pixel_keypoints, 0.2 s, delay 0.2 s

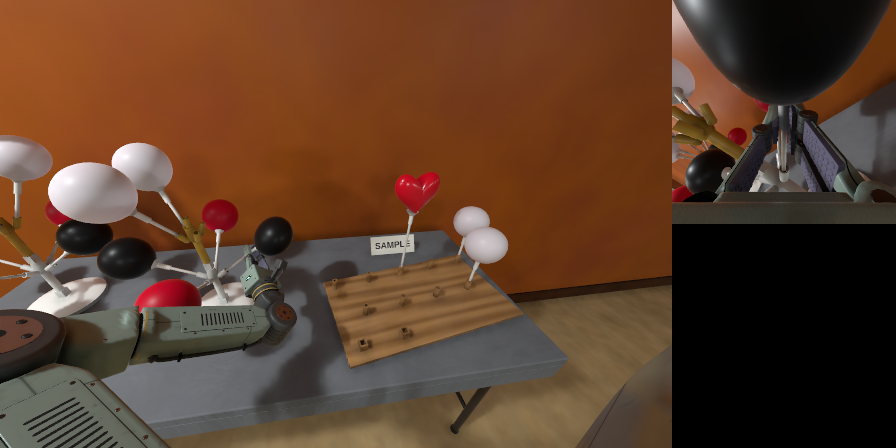R -254 82 662, -50 -57 65, 49 43 75, 8. Base. Camera 639, 0 -85 -52

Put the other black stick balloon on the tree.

R422588504408541509413544498 B500500500
